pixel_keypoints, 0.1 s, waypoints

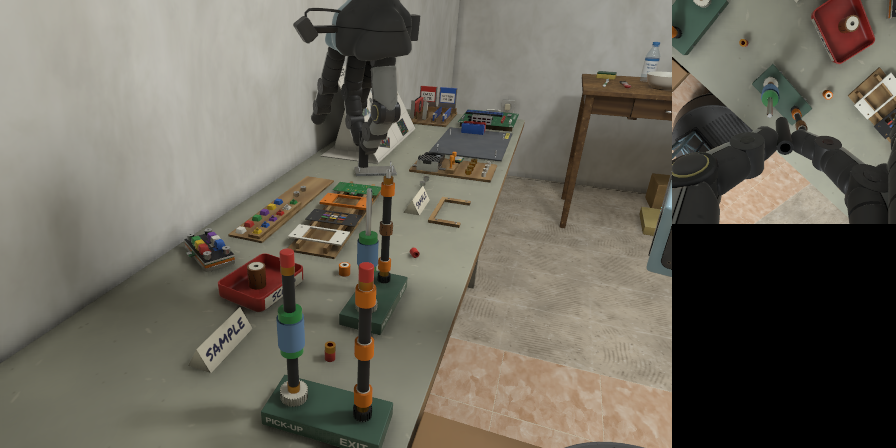R 40 -126 696, -4 88 48, -38 -46 80, 8, tips 0 -16 176, 30 103 174, 0 15 178, -30 100 175. Camera 499, 0 -90 -43

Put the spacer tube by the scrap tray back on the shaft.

R540228486538370491531362482t500508496i500505496m500486495r500500500
